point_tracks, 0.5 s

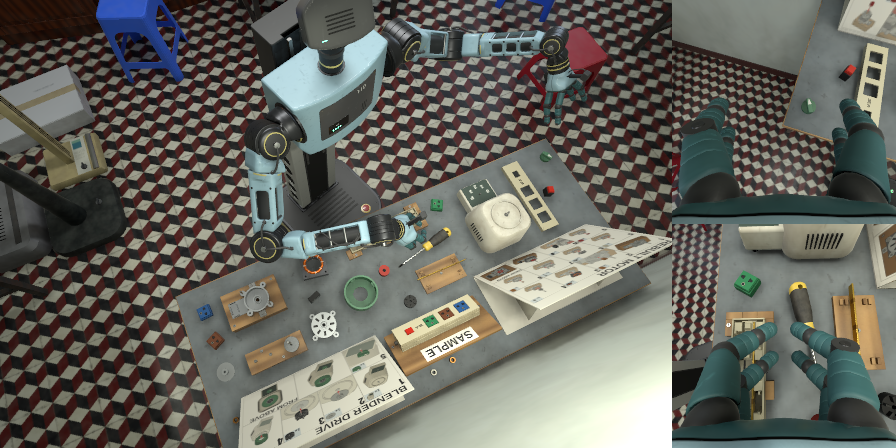R 240 21 1217, 57 4 82, 40 86 -31, 13, tips 19 -14 131, 19 14 131, -19 16 131, -19 -14 131. L 729 -366 1284, 44 73 52, -75 62 -22, 112, tips 19 66 131, 19 -66 131, -19 -66 131, -19 66 131. Base. Camera 2043, -1 -34 -94
0: (397.1, 229.1, 1.119)
1: (412.3, 225.4, 1.222)
2: (417.3, 234.8, 1.212)
3: (0.019, -0.014, 0.131)
4: (0.019, 0.014, 0.131)
5: (-0.019, 0.016, 0.131)
6: (-0.019, -0.014, 0.131)
10: (558.6, 72.9, 1.221)
11: (551.3, 119.4, 1.269)
12: (577.3, 96.3, 1.299)
13: (0.019, 0.066, 0.131)
14: (0.019, -0.066, 0.131)
15: (-0.019, -0.066, 0.131)
16: (-0.019, 0.066, 0.131)
base: (0.000, 0.000, 0.000)

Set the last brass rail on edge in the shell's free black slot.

0: (432.6, 260.0, 1.085)
1: (445.6, 254.0, 1.188)
2: (450.8, 263.8, 1.178)
4: (0.019, 0.015, 0.131)
5: (-0.019, 0.014, 0.132)
10: (558.6, 73.0, 1.222)
11: (551.4, 119.5, 1.270)
12: (577.3, 96.4, 1.299)
